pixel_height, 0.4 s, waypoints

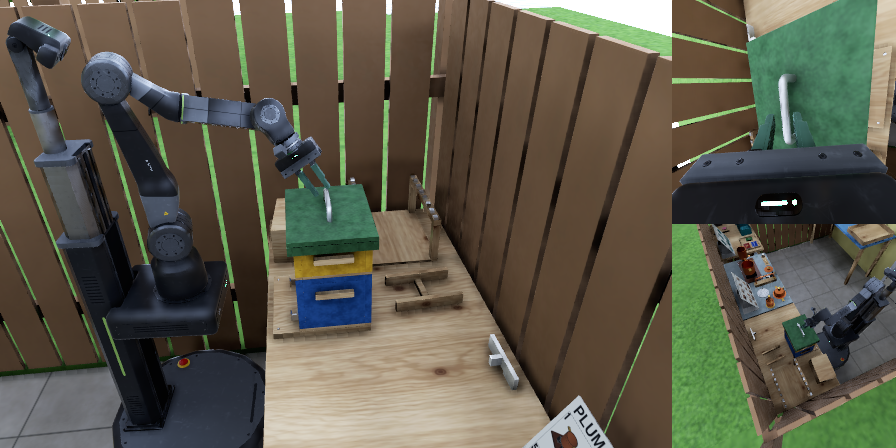R -56 566 1112, 55 82 -15, -84 54 -8, 26. Base. Camera 948, -1 52 85, 100 3 0

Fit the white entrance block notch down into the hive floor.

R317177410500500500510 B500500500
